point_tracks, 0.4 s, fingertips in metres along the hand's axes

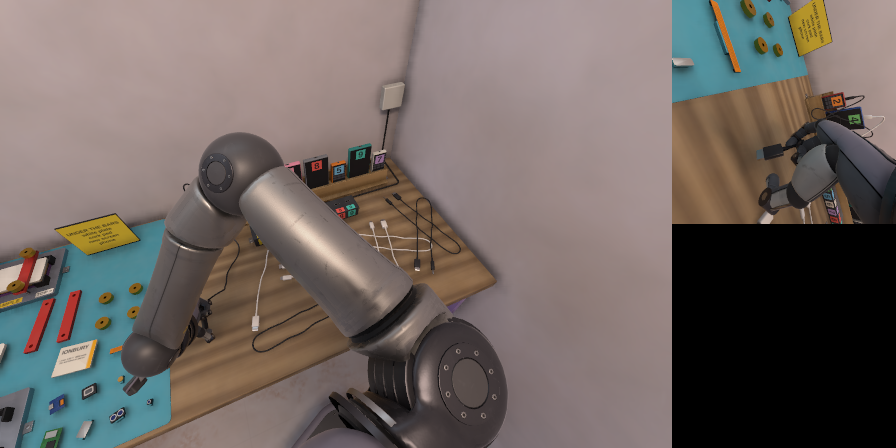R -273 210 586, 28 49 82, -53 -64 56, 26, tips 13 13 91, 13 66 91, 5 37 62, -8 34 55. Base. Head -48 51. Camera 1486, 0 -63 -77
0: (163.2, 307.5, 0.487)
1: (210.5, 330.0, 0.573)
2: (204.9, 312.1, 0.599)
3 thumb: (0.013, 0.013, 0.091)
4 index: (0.013, 0.066, 0.091)
5 middle: (0.005, 0.037, 0.062)
6 ring: (-0.008, 0.034, 0.055)
base: (0.000, 0.000, 0.000)
head: (-0.832, 0.884)

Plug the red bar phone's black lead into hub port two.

0: (185.9, 293.7, 0.509)
1: (221.1, 324.3, 0.589)
2: (207.0, 314.9, 0.607)
5 middle: (0.005, 0.037, 0.063)
head: (-0.829, 0.884)
